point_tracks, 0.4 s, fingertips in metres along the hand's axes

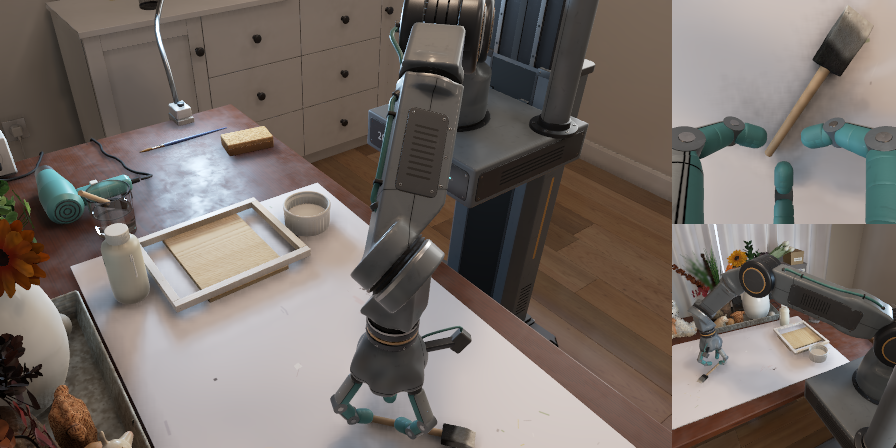R 64 247 773, 0 81 58, -26 56 -79, 34, tips 0 -25 133, 22 13 133, -21 12 133. Camera 676, 0 -81 -58
0: (389.4, 350.3, 0.704)
1: (388.5, 398.0, 0.795)
2: (380.2, 432.3, 0.752)
3 thumb: (0.000, -0.025, 0.133)
4 index: (0.022, 0.013, 0.133)
5 middle: (-0.021, 0.012, 0.133)

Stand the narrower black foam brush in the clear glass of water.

0: (390.8, 358.5, 0.706)
1: (389.8, 405.0, 0.798)
2: (381.5, 439.8, 0.755)
3 thumb: (0.000, -0.026, 0.133)
5 middle: (-0.022, 0.012, 0.133)
